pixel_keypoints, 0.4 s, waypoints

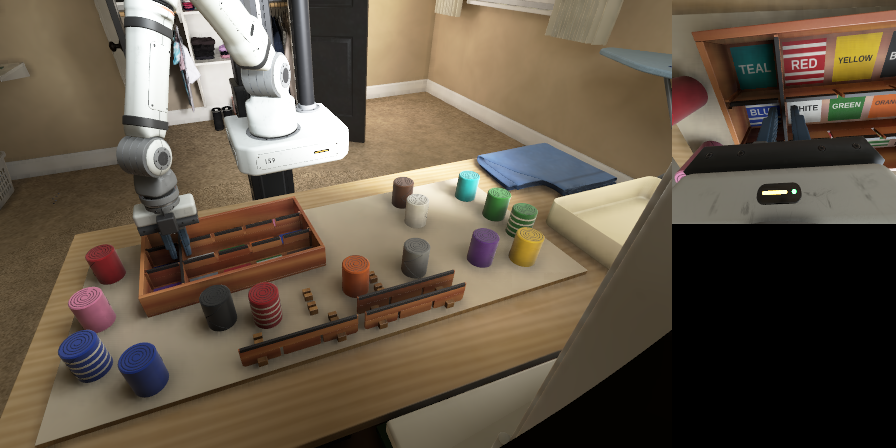R -336 57 778, 2 80 60, 93 -24 29, 18. Base. Camera 559, -2 -80 -59

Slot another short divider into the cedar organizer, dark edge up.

R327432413335516418355506425
